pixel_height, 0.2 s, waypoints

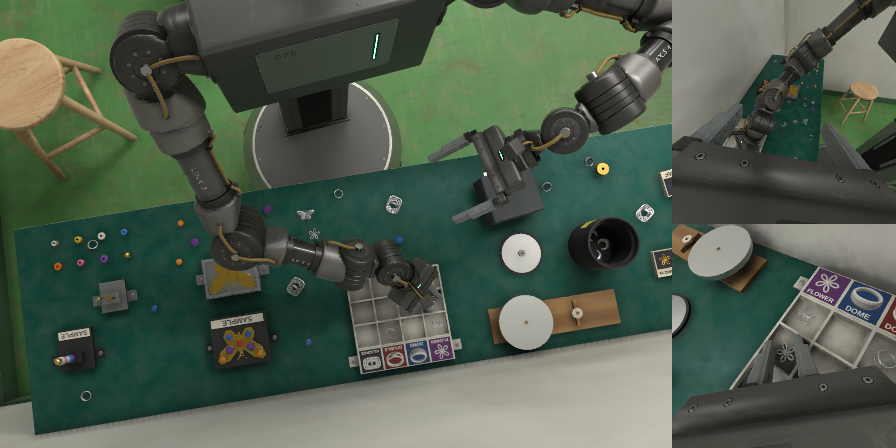R 221 1332 -37, 55 73 -40, -59 0 -81, 26. L 195 989 171, -82 44 -37, -30 22 93, 110. Base. Camera 1354, 0 99 11, 100 0 0

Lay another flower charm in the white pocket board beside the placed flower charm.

R431300022500500500515 L447186365 B500500500
